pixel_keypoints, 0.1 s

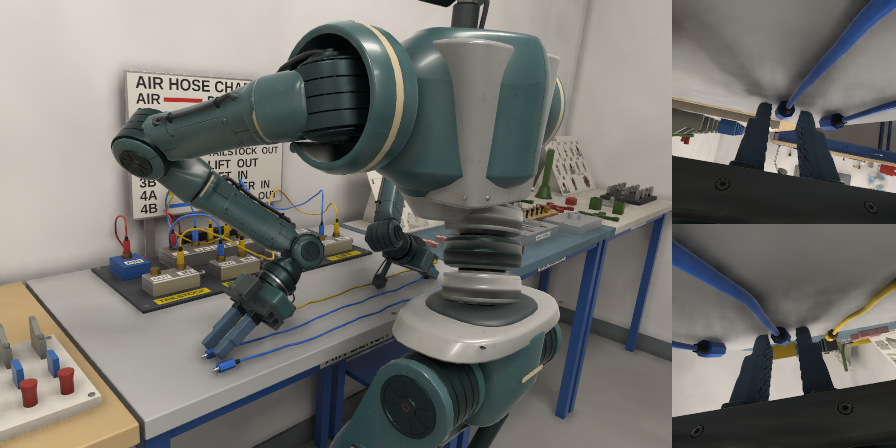R 216 112 1164, 57 42 71, -70 -21 68, 23. L -185 189 773, -61 67 -42, 70 22 -67, 23. Base. Camera 408, 6 -97 -25

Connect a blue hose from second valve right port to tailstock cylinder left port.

R567542501 L432599501388692502373676502 B500500500
